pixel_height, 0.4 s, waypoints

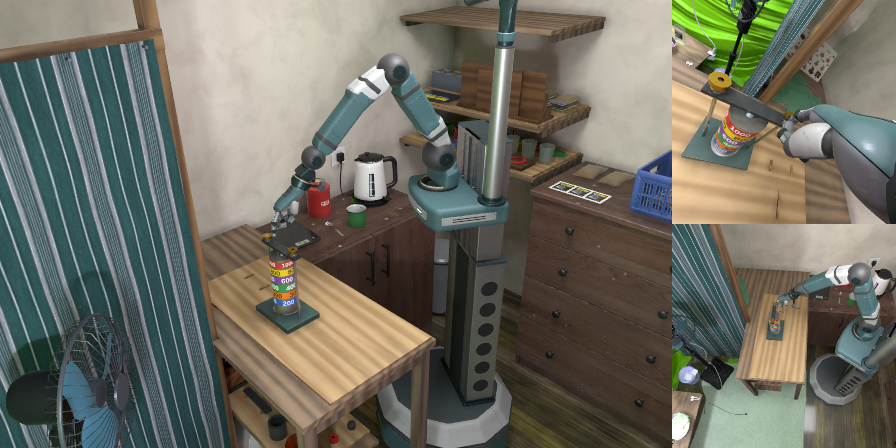R -185 835 1584, 8 100 2, -94 9 -32, 0, tips 33 78 95, 28 107 122, 5 40 64. Base. Camera 1116, -2 46 89, 100 5 0

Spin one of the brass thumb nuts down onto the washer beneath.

R288229281500497500500t500500500i504508496m500500501 B500500500
